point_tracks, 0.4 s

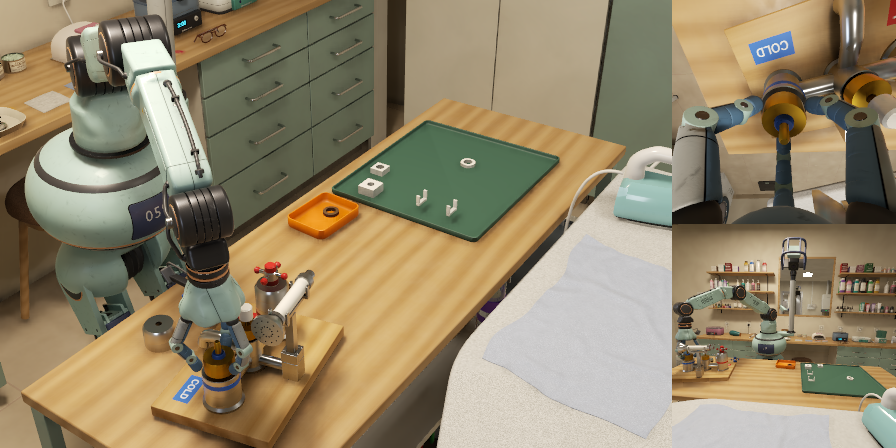R -176 200 1336, 3 84 54, 93 -22 30, 50, tips 0 -34 146, 28 18 147, -28 15 146. Base. Camera 996, -2 -84 -54
0: (209.9, 292.2, 1.271)
1: (195.4, 362.1, 1.326)
2: (240.3, 349.7, 1.347)
3: (0.000, -0.034, 0.146)
4: (0.028, 0.018, 0.147)
5: (-0.028, 0.015, 0.146)
base: (0.000, 0.000, 0.000)

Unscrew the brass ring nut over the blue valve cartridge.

0: (209.8, 292.1, 1.272)
1: (200.1, 349.7, 1.349)
2: (236.2, 362.1, 1.323)
3: (0.000, -0.031, 0.146)
4: (0.025, 0.015, 0.147)
5: (-0.025, 0.015, 0.147)
